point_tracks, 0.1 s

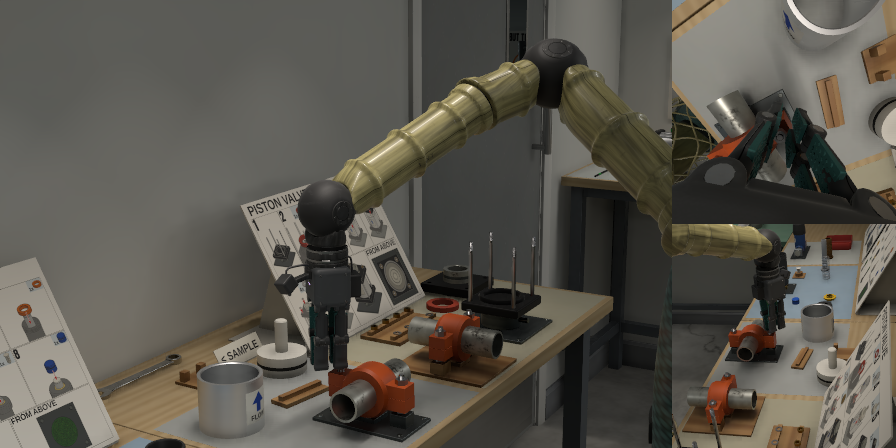R -11 202 1674, 1 97 22, -22 -21 95, 16. Camera 683, -2 -97 -23
0: (326.6, 279.1, 1.647)
1: (330.3, 358.1, 1.657)
2: (325.3, 350.4, 1.691)

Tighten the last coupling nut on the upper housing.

0: (327.3, 278.0, 1.654)
1: (326.9, 354.8, 1.672)
2: (330.1, 350.5, 1.691)
